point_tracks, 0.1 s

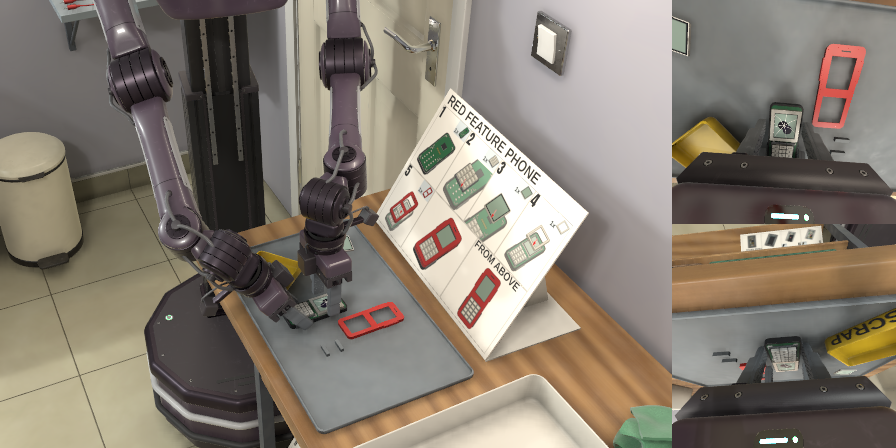R -67 151 1536, 51 49 70, -44 -55 71, 50. L -18 129 1551, 0 79 61, 45 55 -71, 52. Camera 1083, 0 -79 -61
0: (256.1, 279.6, 1.451)
1: (304.5, 323.3, 1.511)
2: (287.8, 298.0, 1.561)
10: (324.2, 243.3, 1.478)
11: (333.8, 309.3, 1.526)
12: (315.8, 284.3, 1.577)

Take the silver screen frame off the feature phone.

0: (256.9, 281.9, 1.458)
1: (303.8, 323.8, 1.521)
2: (289.6, 302.0, 1.563)
10: (324.4, 244.3, 1.479)
11: (333.9, 310.3, 1.527)
12: (315.9, 285.1, 1.578)
